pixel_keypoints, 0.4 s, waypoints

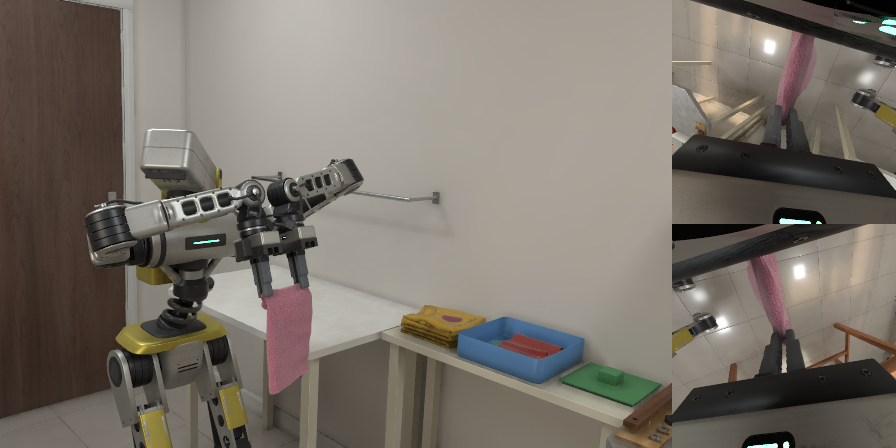R -151 143 1271, 19 98 -9, 66 -19 -73, 8. L -78 133 1342, 20 98 -9, -66 20 72, 8. Base. Camera 649, 4 -99 -16

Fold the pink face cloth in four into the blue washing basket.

R419516500426600498431598502 L455509500462587499468585502 B615500500
